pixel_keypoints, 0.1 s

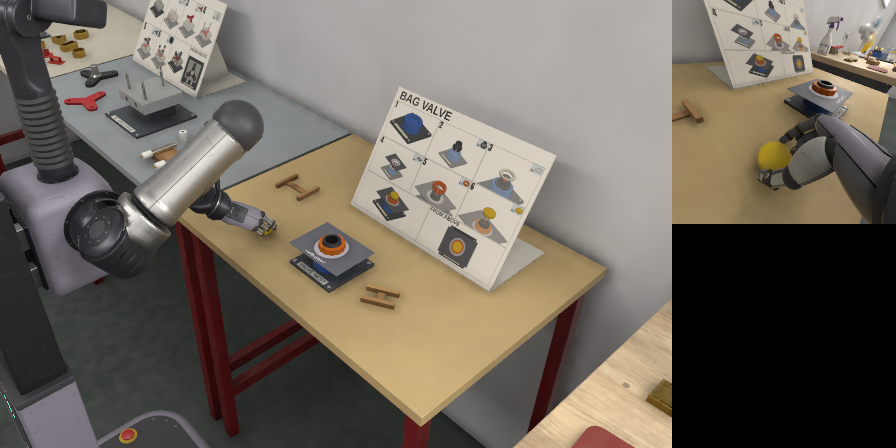R -167 1 1507, 29 31 90, 89 27 -38, 29, tips 13 10 105, 13 66 106, 5 36 62, -9 34 55. Base. Camera 1766, -1 -81 -59

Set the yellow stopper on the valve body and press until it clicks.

R405474502416496503437506501t500496499i500506499m500500501r500500501 B500500500
